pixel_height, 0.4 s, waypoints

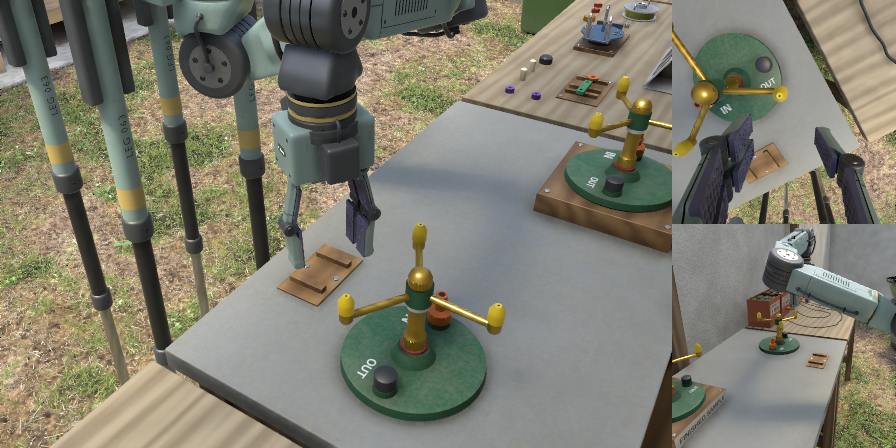R -10 414 545, 2 100 0, -91 2 -41, 59. Base. Camera 612, 0 58 81, 100 0 0

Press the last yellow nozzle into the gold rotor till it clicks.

R293181228499500503500 B500500500
